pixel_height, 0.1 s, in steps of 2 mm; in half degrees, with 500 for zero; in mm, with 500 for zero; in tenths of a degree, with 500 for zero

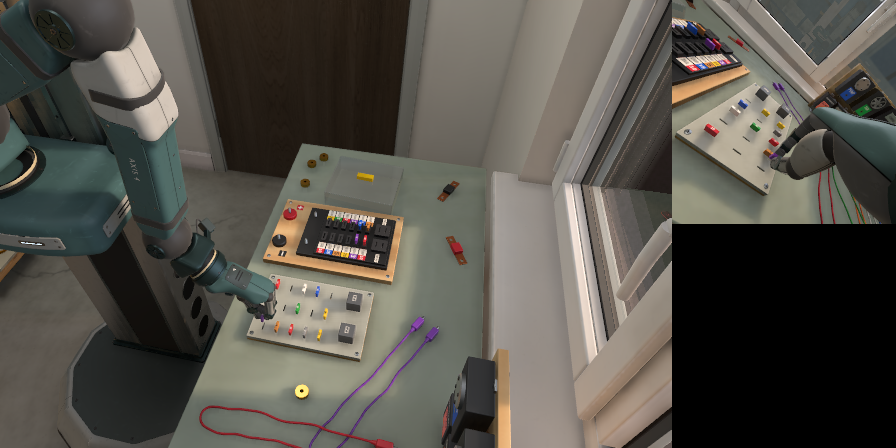R -141 773 492, 9 100 -3, 96 -9 -27, 0, tips 15 39 124, 16 54 125, 6 44 67. Base. Camera 1533, 0 73 68, 100 1 0

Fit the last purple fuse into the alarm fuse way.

R280319385500502500500t501508497i502492497m500500498 B500500500
